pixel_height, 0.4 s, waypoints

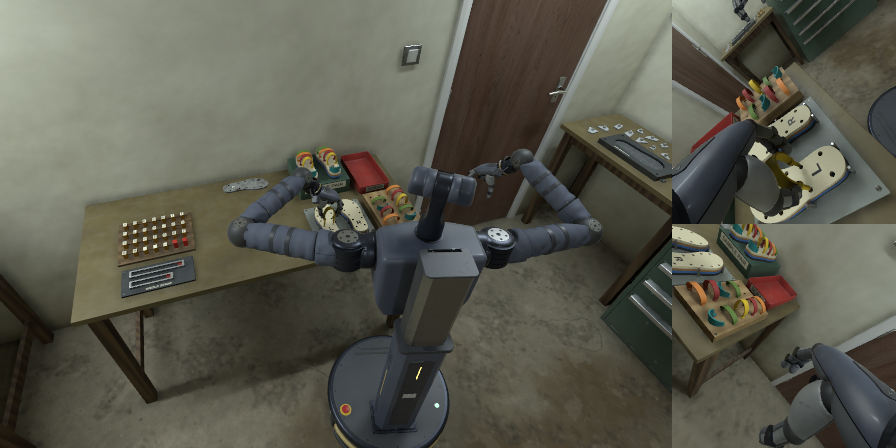R 598 974 1211, 0 100 0, -62 0 78, 82, tips 15 -2 124, 24 95 125, 6 95 125, -10 41 66, -21 39 59. L 15 1069 1144, 0 100 1, -94 0 -34, 42, tips 15 -18 124, 24 -75 125, 6 -75 125, -10 -42 56, -22 -42 51. Base. Camera 1143, 3 70 71, 100 -4 0

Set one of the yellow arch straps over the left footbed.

R478188169500500500499t500500500i500500500m500500500r500500500l500500500 L329215065503502500486t501489498i499506499m500506499r500501500l501501501 B500500500
